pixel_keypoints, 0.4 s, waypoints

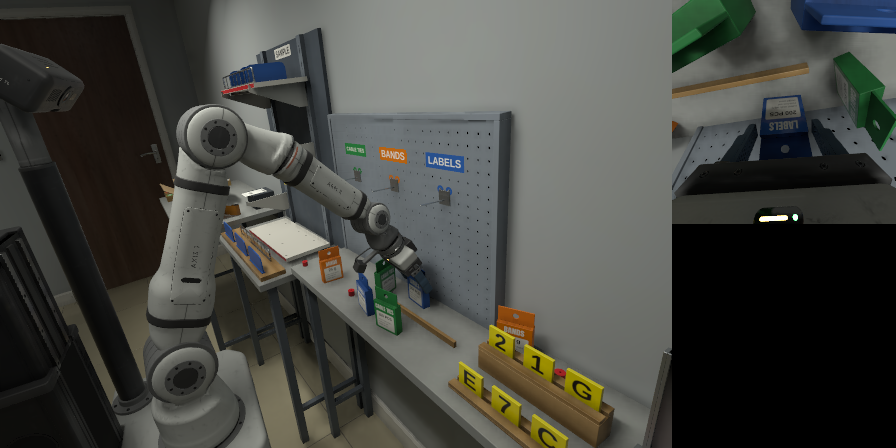R 199 140 914, 56 68 47, -40 -27 87, 78. Base. Camera 543, -13 -93 -35

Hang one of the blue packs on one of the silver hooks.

R555535500589594504568572497 B500500500
